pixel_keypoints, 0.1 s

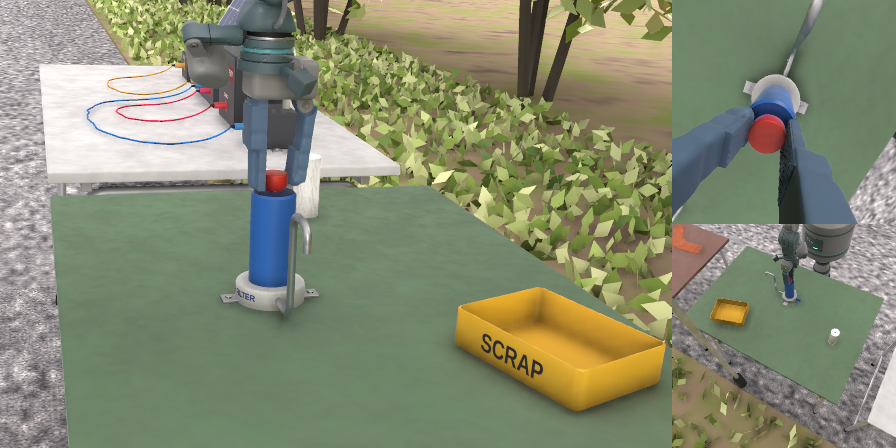R -90 -55 1127, -6 95 30, -93 6 -37, 30. Camera 1250, 6 -95 -30

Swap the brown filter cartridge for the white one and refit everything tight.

R435284495440427500418435488
